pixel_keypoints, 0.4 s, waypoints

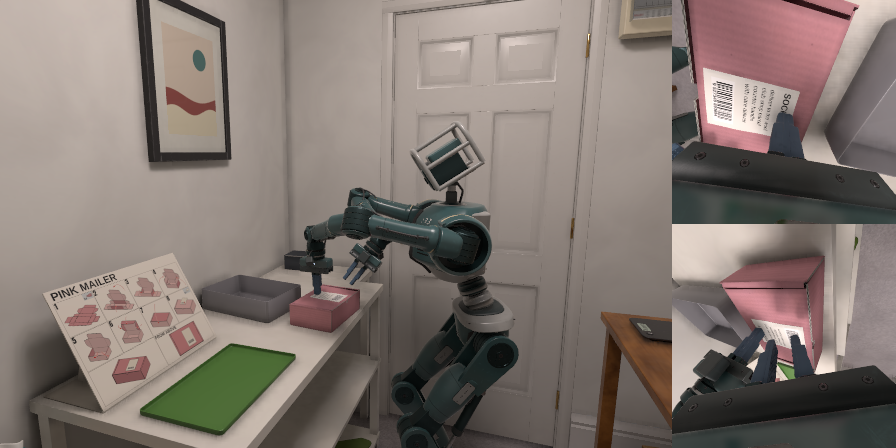R 48 197 1517, -61 79 1, 75 59 -30, 20. L -66 239 1522, 4 98 18, -90 -5 43, 0. Base. Camera 574, -1 -99 -17

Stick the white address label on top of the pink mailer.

R526521556511562563520569559 L486550490484597492492598489 B500500500
